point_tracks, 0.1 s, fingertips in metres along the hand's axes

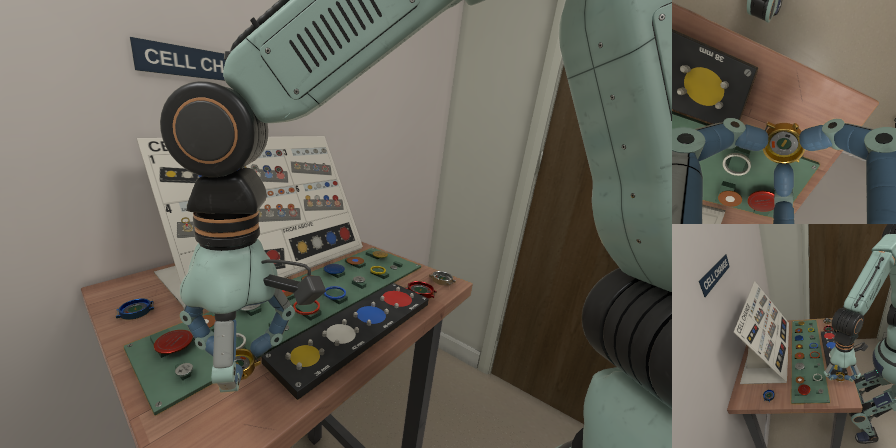R -111 156 349, -4 95 31, -78 16 -60, 32, tips 0 -24 132, 21 12 132, -21 12 132. Base. Camera 1179, 3 -95 -31
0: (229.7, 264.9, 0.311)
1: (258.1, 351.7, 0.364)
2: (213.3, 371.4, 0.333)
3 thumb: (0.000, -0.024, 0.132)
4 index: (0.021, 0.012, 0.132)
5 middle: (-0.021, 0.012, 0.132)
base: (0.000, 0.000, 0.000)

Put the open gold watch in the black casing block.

0: (246.7, 258.8, 0.323)
1: (263.8, 343.6, 0.375)
2: (239.5, 362.0, 0.346)
3 thumb: (0.000, -0.019, 0.130)
4 index: (0.013, 0.007, 0.128)
5 middle: (-0.013, 0.008, 0.128)
